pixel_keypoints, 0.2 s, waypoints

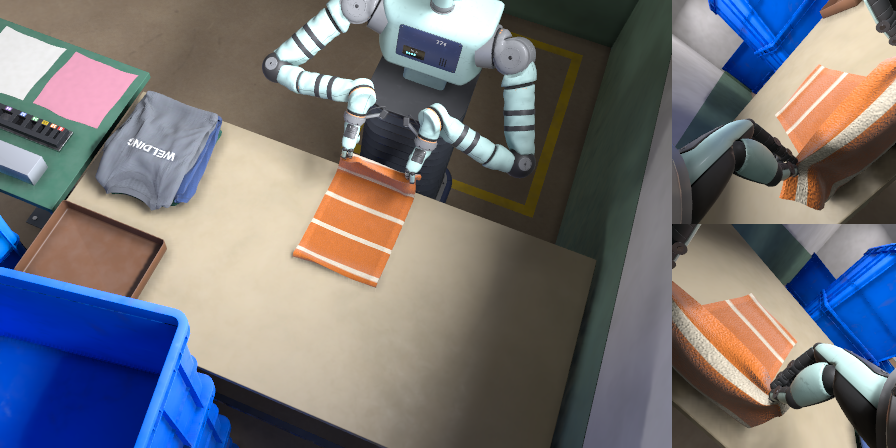R 41 -210 2078, -5 47 88, -38 81 -45, 0, tips 12 32 105, 18 40 104, 3 43 107. L 222 -142 2051, -5 47 88, 38 -81 45, 0, tips 12 -33 104, 18 -41 105, 1 -43 105. Base. Camera 2671, 5 -47 -88

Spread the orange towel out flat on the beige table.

R512371500511400500508408500t504532483i498484491m501486492 L575404500571433500569440500t504471485i498520489m503509495
